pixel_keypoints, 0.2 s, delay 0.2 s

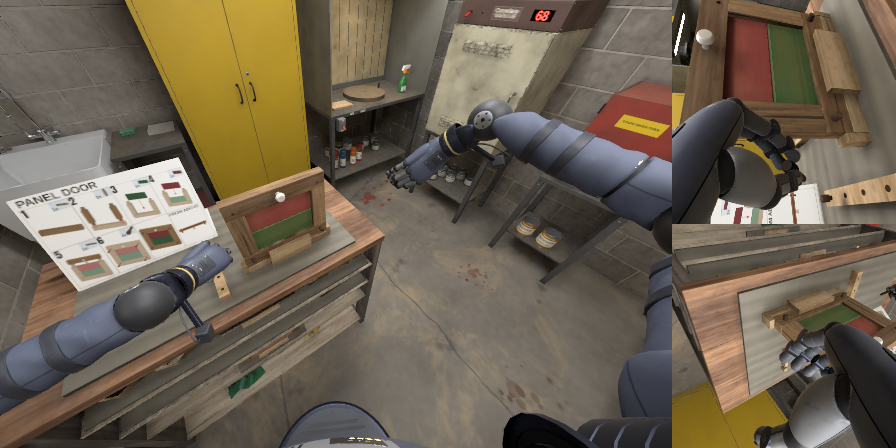R 196 -152 626, -24 -24 94, -59 81 6, 69, tips 15 5 125, 21 89 125, 4 88 125, -13 89 122, -27 91 109. L -305 105 575, -43 17 89, -64 64 -43, 6, tips 16 -36 124, 24 -56 125, 6 -57 125, -10 -43 56, -22 -42 51. Base. Head -5 46. Camera 671, 0 -70 -72

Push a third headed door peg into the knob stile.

R597418500578399501561434500t500500500i500500500m500500500r500500500l500501500 L395562474386548475393541468t500492498i499505498m500506497r500500500l501501500 B500500500 E500500
